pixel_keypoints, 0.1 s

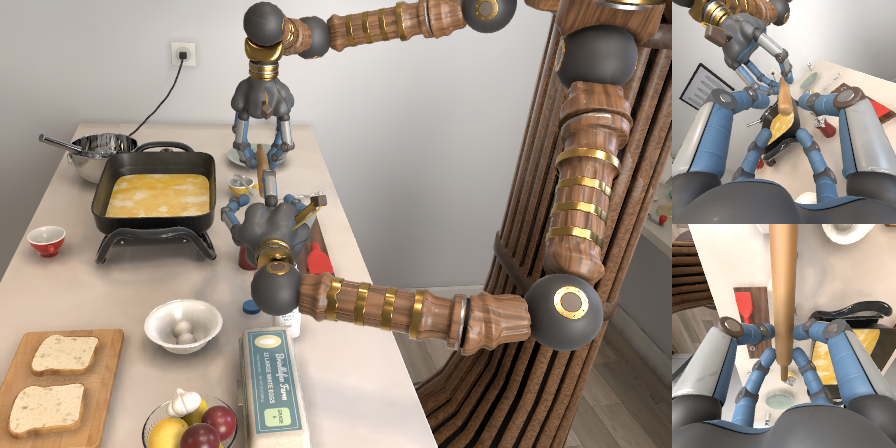R -160 -143 1320, -8 87 49, -81 -34 48, 37, tips 0 -29 178, 28 1 177, 2 28 177, -27 -1 177. L -132 -43 1165, -16 -50 85, 98 -1 17, 63, tips 0 42 179, 41 0 179, 0 -41 179, -41 0 179. Base. Camera 844, 8 -87 -49

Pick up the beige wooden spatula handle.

R427321500432404503418396498t501508496i491492495m492490495r509508496 L434510513449462511410462512t500496500i494500500m500505500r505500500 B500500500
